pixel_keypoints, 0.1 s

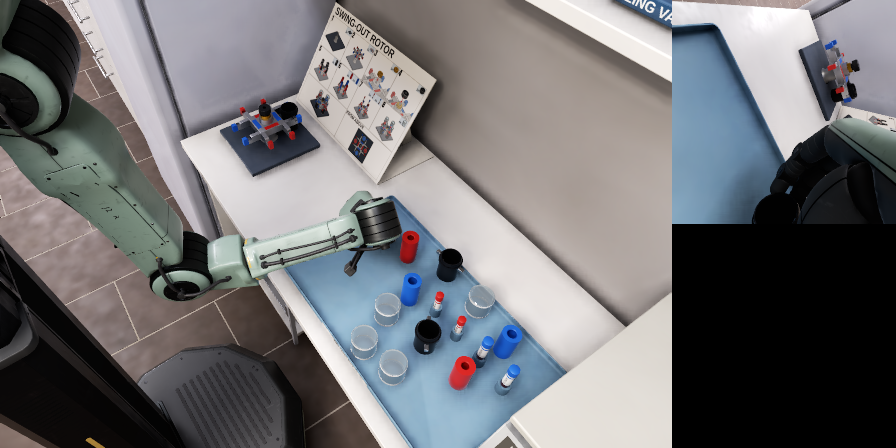R 87 20 1103, 44 35 83, -60 -57 56, 41, tips 20 25 148, 31 85 150, 8 85 150, -13 49 71. Base. Camera 949, -2 -62 -79

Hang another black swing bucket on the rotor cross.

R520467500543518501531498494t501518496i499491498m500491497r500500498 B500500500
